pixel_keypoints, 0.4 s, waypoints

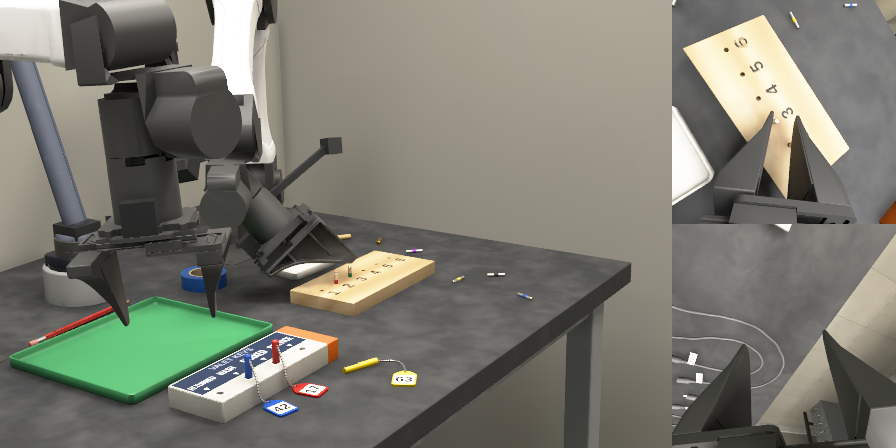R -149 75 998, 10 98 19, 100 -10 0, 75. L 14 39 1484, 68 70 22, 18 13 -97, 22. Camera 495, -3 -96 -27

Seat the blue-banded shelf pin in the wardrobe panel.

L472408490534514492520515491
